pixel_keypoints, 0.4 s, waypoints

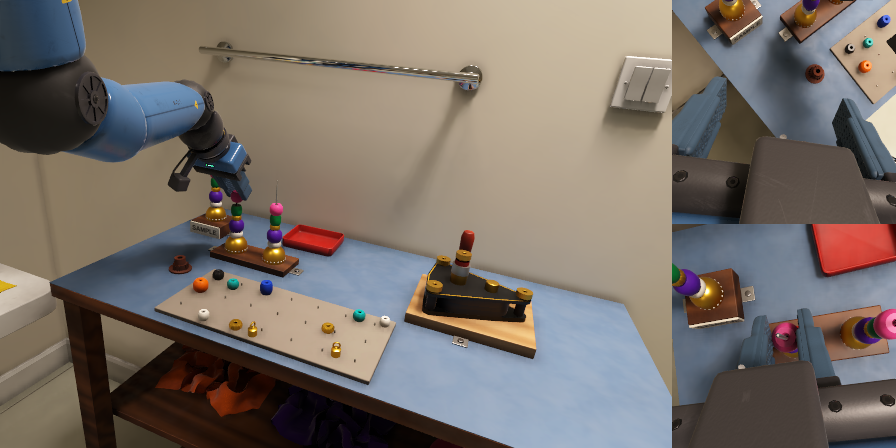R -195 -68 837, 16 52 84, 93 22 -31, 24. L -403 -160 752, 52 69 51, 36 36 -86, 94. Camera 399, 10 -93 -36

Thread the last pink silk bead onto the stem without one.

R378394503389450504414457500 L217279499
